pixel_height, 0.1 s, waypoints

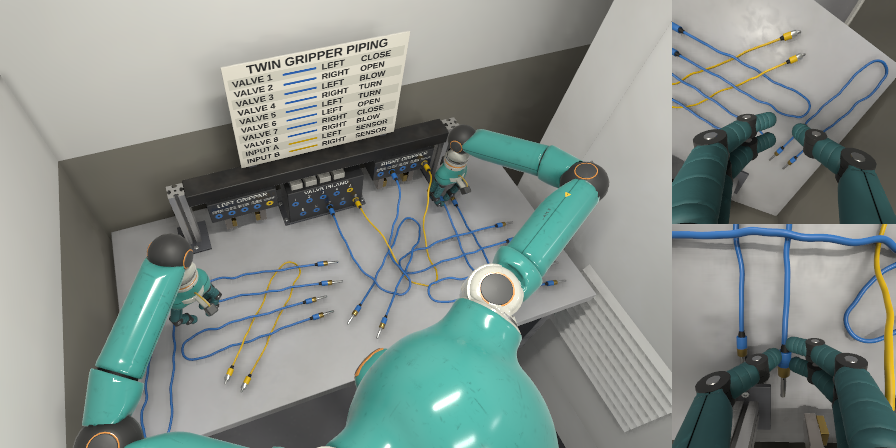R 331 1067 848, 0 100 -1, -91 -1 -42, 5, tips 0 -11 143, 12 10 146, -12 12 146. L -268 928 422, -1 100 0, -69 0 -73, 15, tips 0 17 146, 12 -16 146, -12 -15 147. Base. Camera 1128, 2 82 58, 100 -2 0

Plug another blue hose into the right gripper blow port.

R447181140501500499495t500517491i500486494m500484493 L198312201500500500500t500500500i500499500m500500500 B500500500
